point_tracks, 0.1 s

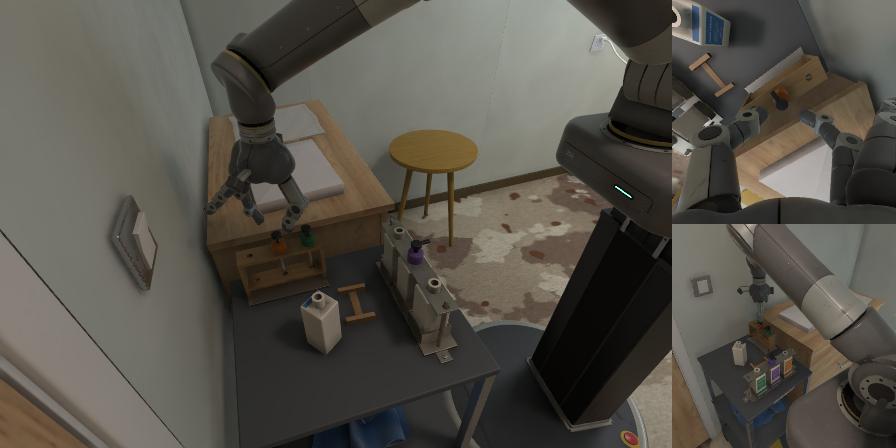R -126 -12 708, 2 77 64, -93 -22 29, 42, tips 0 -34 176, 30 124 158, 0 31 178, -30 124 157. Base. Camera 1461, -7 -78 -62
0: (262.4, 164.1, 0.631)
1: (285.2, 220.6, 0.699)
2: (257.7, 213.7, 0.717)
3: (0.000, -0.034, 0.176)
4: (0.030, 0.124, 0.158)
5: (0.000, 0.031, 0.178)
6: (-0.030, 0.124, 0.157)
base: (0.000, 0.000, 0.000)

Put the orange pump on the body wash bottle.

0: (263.4, 166.2, 0.631)
1: (285.5, 222.5, 0.700)
2: (258.1, 215.3, 0.717)
3: (0.000, -0.033, 0.176)
4: (0.030, 0.125, 0.157)
5: (0.000, 0.032, 0.178)
